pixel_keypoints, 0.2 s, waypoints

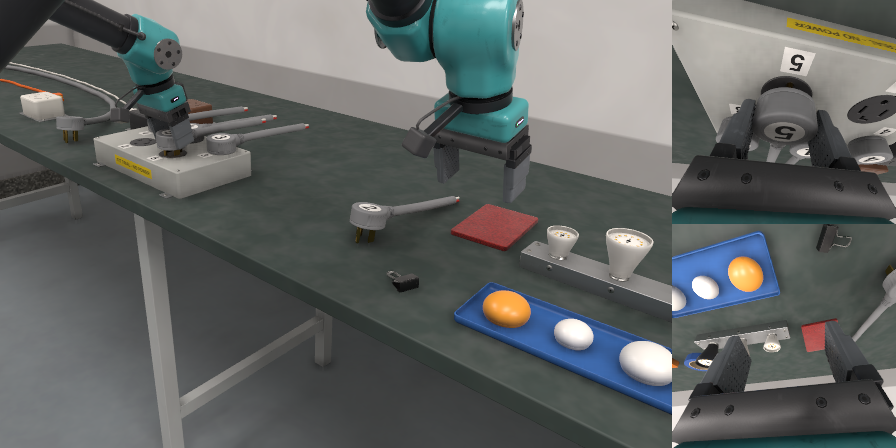R 178 -58 727, 14 80 59, -75 -30 59, 80. L -320 -173 1158, 14 79 59, -76 -30 58, 57. Camera 432, 3 -90 -43

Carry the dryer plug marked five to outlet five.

R642294500 L319294506328373503349383508
